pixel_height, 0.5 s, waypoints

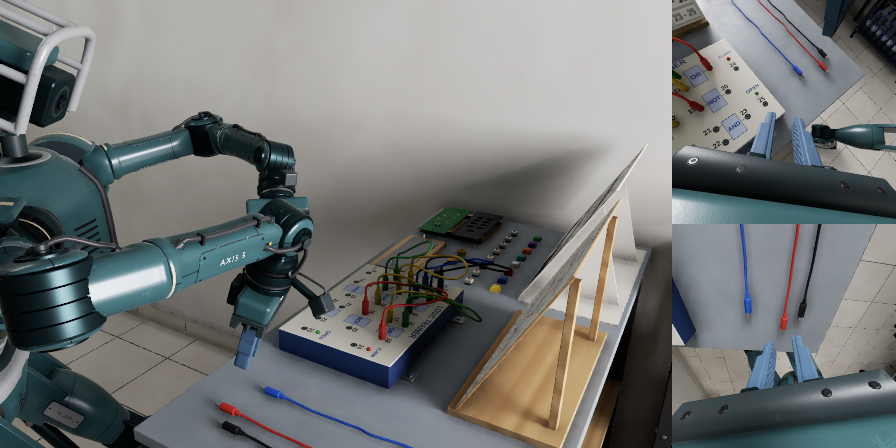R -125 489 758, -28 96 8, -21 2 -98, 22. L -95 458 988, 9 76 -64, -99 1 -14, 22. Base. Camera 600, 0 36 93, 100 0 0

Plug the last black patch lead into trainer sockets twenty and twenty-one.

R244404061515540538500 L280264143 B500500500
